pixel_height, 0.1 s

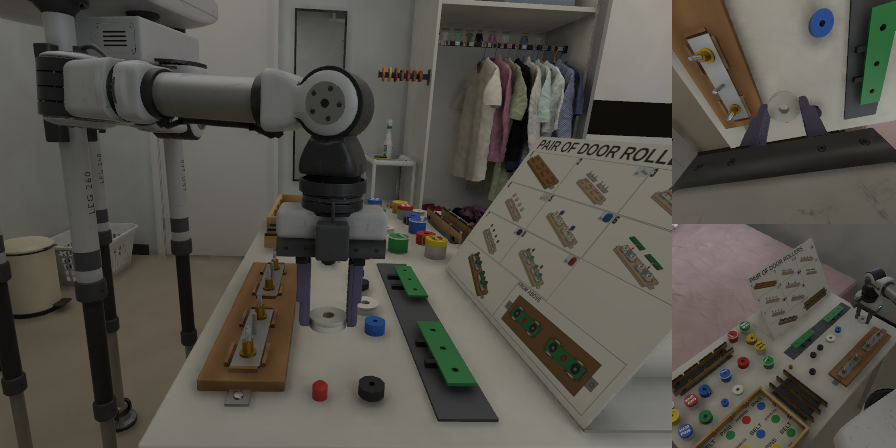R 0 207 402, 0 100 0, 100 0 3, 41. Base. Camera 274, 1 25 97, 100 -4 0

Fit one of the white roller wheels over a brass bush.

R279306077501500500490 B500500500
